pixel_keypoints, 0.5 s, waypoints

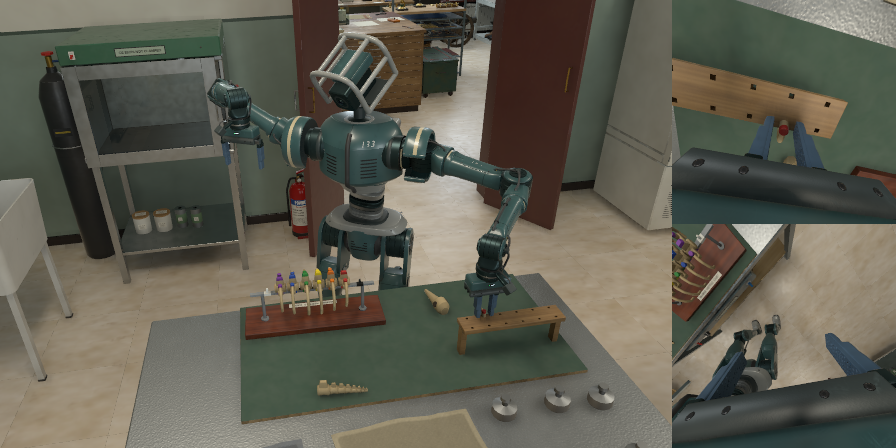R -293 -196 1733, 3 87 49, -93 -15 33, 110. L 407 241 1489, 4 87 49, -99 11 -13, 28. Base. Camera 1079, -3 -87 -49

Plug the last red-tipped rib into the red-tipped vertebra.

R404354500 L650573499643629500649627498
